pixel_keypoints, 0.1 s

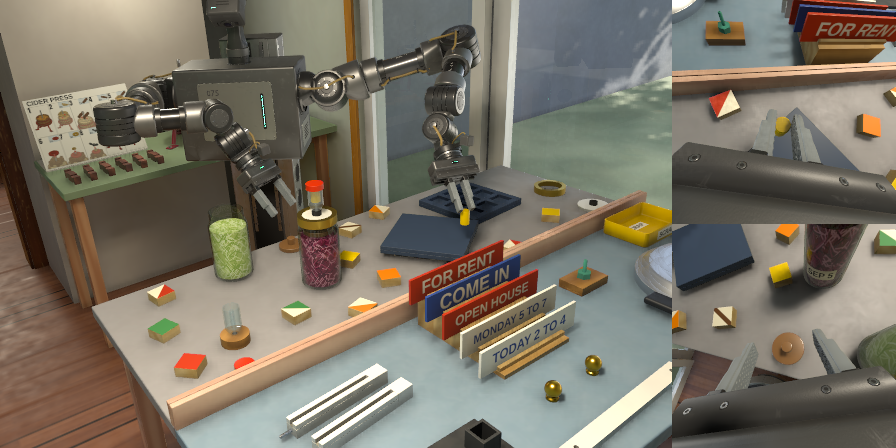R -138 -46 1614, 60 80 -1, -51 37 -78, 72. L 308 -43 1517, 23 92 -33, -96 17 -22, 20. Base. Camera 737, -6 -91 -41

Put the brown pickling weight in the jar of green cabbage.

R422437508459483511440504511 L612406500623473501631471499 B500500500
